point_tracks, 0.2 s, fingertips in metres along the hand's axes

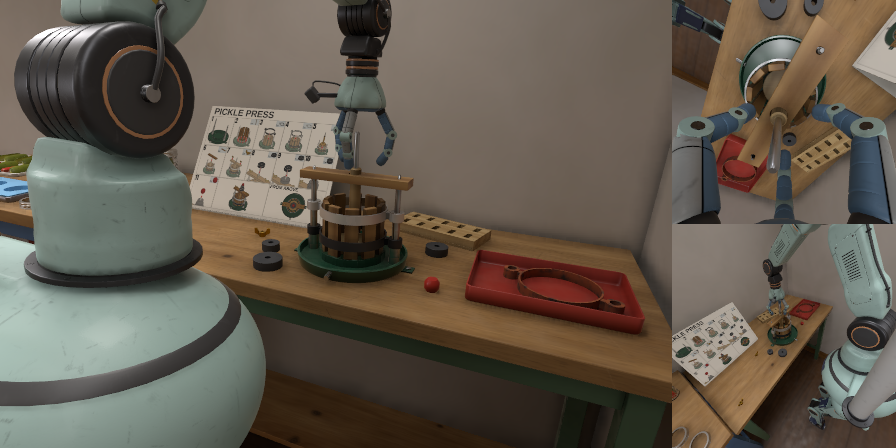R 42 -126 852, -3 95 31, 40 -27 87, 72, tips 0 -44 146, 37 22 146, -38 22 146. Base. Camera 366, 2 -95 -32
0: (359.9, 92.1, 0.815)
1: (347.9, 160.7, 0.812)
2: (365.1, 154.0, 0.892)
3 thumb: (0.000, -0.044, 0.146)
4 index: (0.037, 0.022, 0.146)
5 middle: (-0.038, 0.022, 0.146)
base: (0.000, 0.000, 0.000)

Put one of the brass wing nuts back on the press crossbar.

0: (360.7, 73.8, 0.805)
1: (348.3, 143.2, 0.801)
2: (365.8, 138.0, 0.882)
3 thumb: (0.000, -0.045, 0.146)
4 index: (0.037, 0.023, 0.146)
5 middle: (-0.038, 0.023, 0.147)
